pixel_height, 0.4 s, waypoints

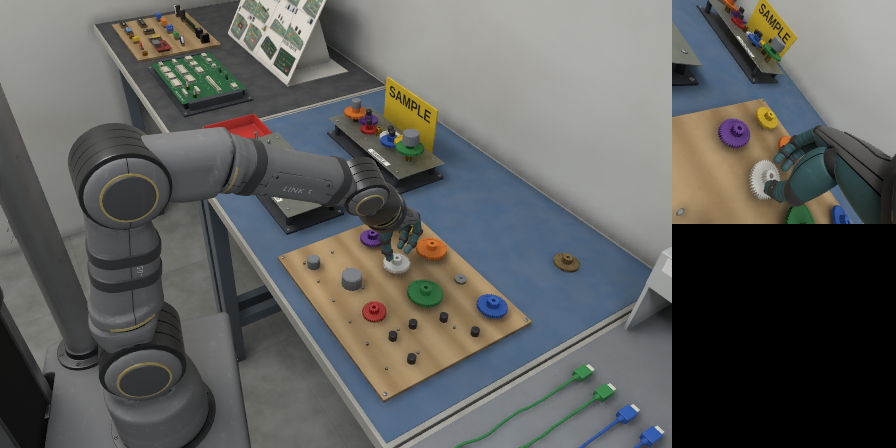R 111 630 693, 0 100 0, 75 0 66, 21, tips 13 22 105, 20 57 105, 5 57 105. Base. Camera 669, 1 64 77, 100 -1 0

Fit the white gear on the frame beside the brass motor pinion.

R396256024500500500485t500508500i500492500m500492500 B500500500
